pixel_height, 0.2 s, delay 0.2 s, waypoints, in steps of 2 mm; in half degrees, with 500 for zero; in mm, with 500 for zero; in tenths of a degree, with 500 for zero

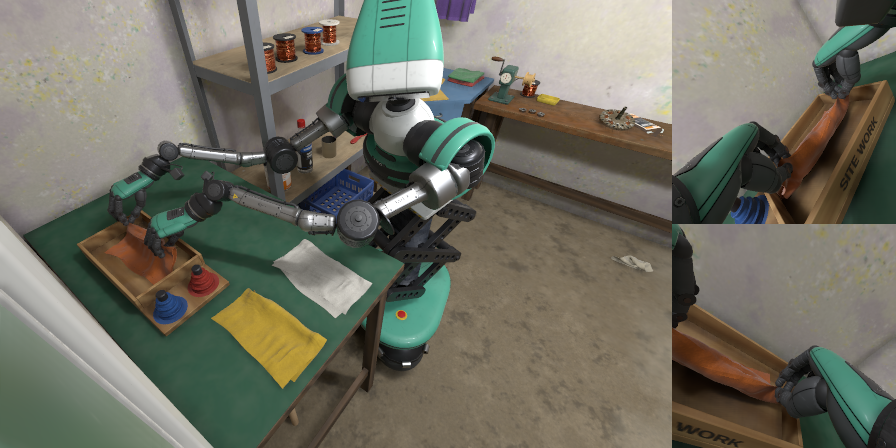R -584 624 694, -27 93 -27, -65 -38 -65, 0, tips 16 43 122, 21 57 125, 4 56 124, -12 52 122, -28 54 110. L -441 619 584, -36 92 -14, 86 38 32, 0, tips 16 -45 122, 21 -58 125, 4 -56 124, -13 -53 122, -27 -55 109. Base. Camera 1488, -1 68 73, 100 1 0

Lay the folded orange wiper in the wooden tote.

R134221424505500495500t501510496i500492497m500499499r500501500l500500500 L169248427503500493501t501490496i499508497m500501500r500499500l500499500 B500500500
